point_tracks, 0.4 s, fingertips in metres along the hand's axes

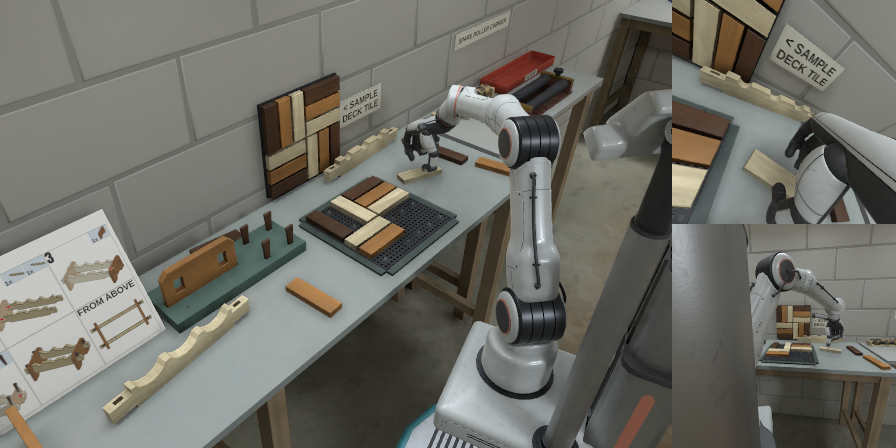R 257 -184 1701, 0 80 60, -46 -53 71, 31, tips 23 30 158, 23 103 159, 9 61 105, -14 57 93, -31 56 85. Base. Camera 1787, -1 -79 -61
0: (420.8, 129.2, 1.629)
1: (422.0, 167.7, 1.683)
2: (412.8, 160.4, 1.719)
3 thumb: (0.023, 0.030, 0.158)
4 index: (0.023, 0.103, 0.159)
5 middle: (0.009, 0.061, 0.105)
6 ring: (-0.014, 0.057, 0.093)
7 little: (-0.031, 0.056, 0.085)
base: (0.000, 0.000, 0.000)

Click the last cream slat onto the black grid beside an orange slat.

0: (422.0, 129.5, 1.634)
1: (423.0, 167.9, 1.688)
2: (414.0, 160.5, 1.724)
4 index: (0.023, 0.103, 0.160)
7 little: (-0.030, 0.055, 0.085)
